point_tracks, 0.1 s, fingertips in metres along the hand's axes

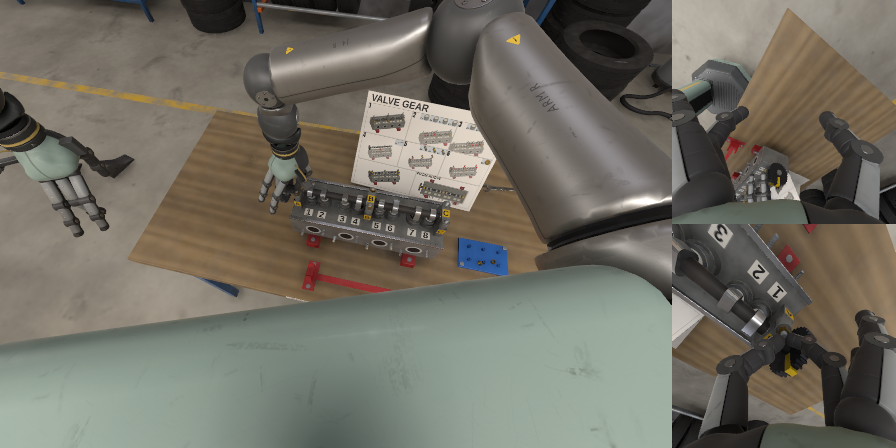R -109 -97 688, -1 43 90, -79 55 -27, 0, tips 0 -8 142, 23 84 142, 0 9 145, -23 89 140. L -502 -73 551, -1 44 90, -29 -86 42, 83, tips 0 52 145, 23 -102 130, 0 -49 146, -23 -102 129. Base. Camera 779, 0 -44 -90
0: (287.1, 156.8, 0.580)
1: (297.2, 184.8, 0.691)
2: (290.9, 188.6, 0.685)
3 thumb: (0.000, -0.008, 0.142)
4 index: (0.023, 0.084, 0.142)
5 middle: (0.000, 0.009, 0.145)
6 ring: (-0.023, 0.089, 0.140)
10: (42.6, 149.2, 0.443)
11: (101.4, 169.8, 0.573)
12: (96.7, 208.9, 0.529)
13 thumb: (0.000, 0.052, 0.145)
14 index: (0.023, -0.102, 0.130)
15 middle: (0.000, -0.049, 0.146)
16 ring: (-0.023, -0.102, 0.129)
base: (0.000, 0.000, 0.000)

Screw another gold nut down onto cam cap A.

0: (288.9, 159.7, 0.583)
1: (302.3, 185.7, 0.696)
2: (289.9, 193.0, 0.685)
3 thumb: (0.000, -0.020, 0.145)
4 index: (0.023, 0.097, 0.133)
5 middle: (0.000, 0.018, 0.146)
6 ring: (-0.023, 0.101, 0.130)
10: (42.4, 149.3, 0.443)
11: (101.3, 169.8, 0.572)
12: (96.6, 209.1, 0.528)
16 ring: (-0.023, -0.102, 0.130)
